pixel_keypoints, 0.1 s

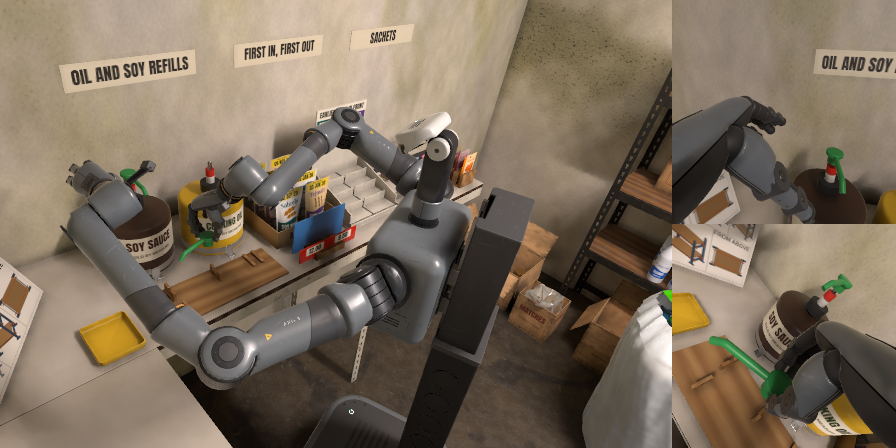R -327 22 1222, -12 82 57, -92 -30 25, 30, tips 17 19 124, 25 66 125, 6 65 125, -13 42 57. L -497 -90 1069, -10 9 99, 85 52 4, 96, tips 17 13 122, 29 -106 123, 6 -107 125, -18 -107 121. Base. Camera 957, 11 -81 -57

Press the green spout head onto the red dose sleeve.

R368422489376487493364482486t502523495i499489497m500490496r500500500 L253422500 B500500500
